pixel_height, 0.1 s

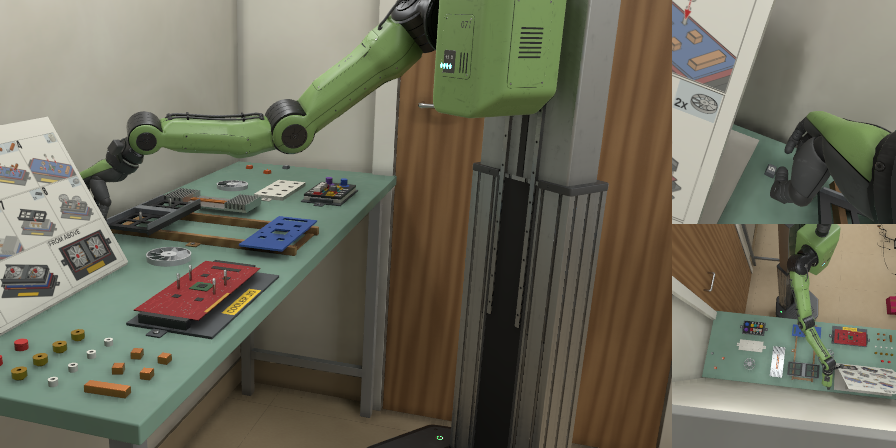R -487 406 1333, -12 96 -23, -94 -3 35, 12, tips 18 28 106, 18 67 108, 6 43 74, -10 40 66. Base. Camera 454, 1 28 96, 100 -3 0

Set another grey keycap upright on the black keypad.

R082233028500500500499t500500501i500499500m500500500r500500500
